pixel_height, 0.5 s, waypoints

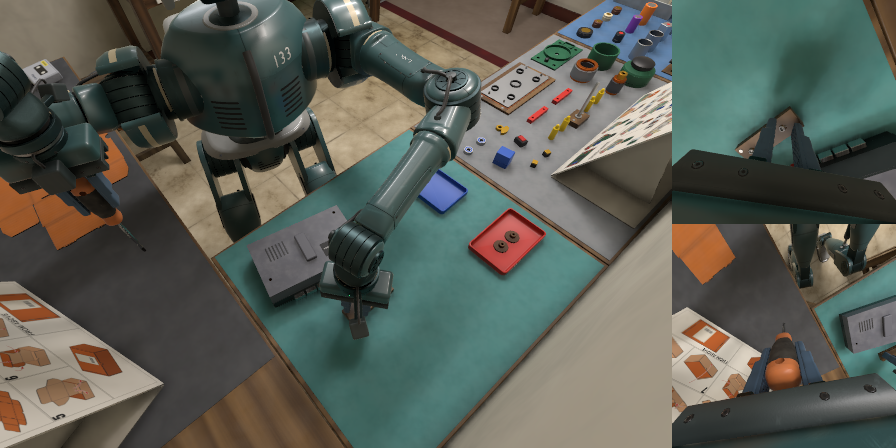R -381 426 342, -2 100 3, 94 1 35, 31. L 4 651 257, 0 100 0, -98 0 21, 22. Base. Camera 676, -4 83 56, 100 5 0

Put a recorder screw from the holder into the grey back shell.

R097201250500500500469 L356306025500500500488 B500500500
